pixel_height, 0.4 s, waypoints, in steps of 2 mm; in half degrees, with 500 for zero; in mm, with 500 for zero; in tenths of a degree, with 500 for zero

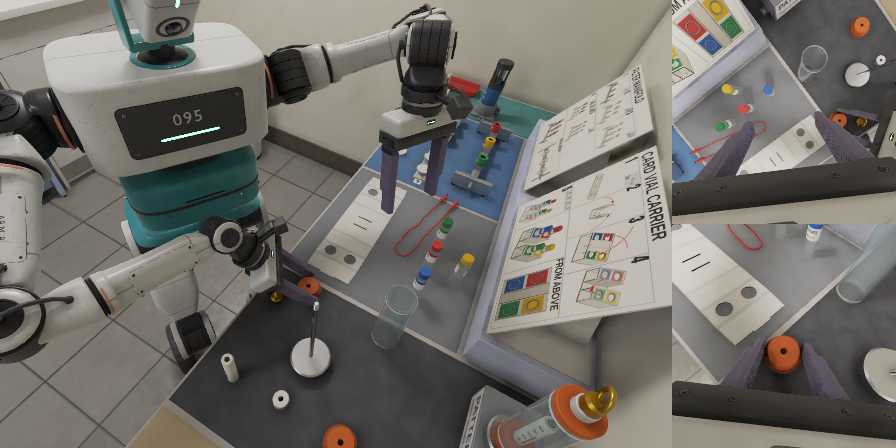R 6 693 432, 64 77 10, 15 1 -99, 60. L 181 438 479, 11 98 -18, -85 0 -53, 96. Base. Camera 1514, 7 74 67, 100 -10 0

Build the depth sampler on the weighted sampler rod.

R309284414500500500491 L409196538 B500500500
